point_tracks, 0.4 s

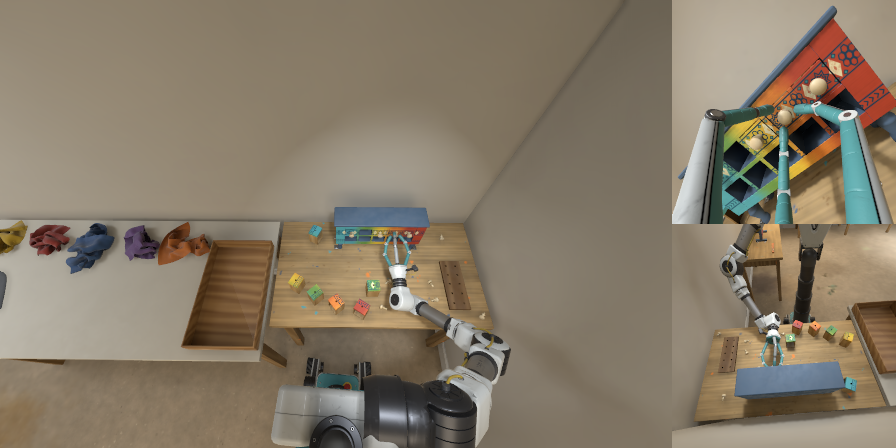R 271 57 1220, 1 -89 46, 26 44 86, 35, tips 0 -24 199, 21 12 199, -20 12 199. Base. Camera 2040, 0 -55 -84
0: (396.3, 260.2, 1.166)
1: (393.5, 232.9, 1.197)
2: (394.4, 237.6, 1.244)
3: (0.000, -0.024, 0.199)
4: (0.021, 0.012, 0.199)
5: (-0.020, 0.012, 0.199)
base: (0.000, 0.000, 0.000)

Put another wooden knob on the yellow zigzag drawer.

0: (397.5, 265.0, 1.148)
1: (395.0, 237.7, 1.190)
2: (396.4, 243.2, 1.233)
5: (-0.021, 0.012, 0.199)
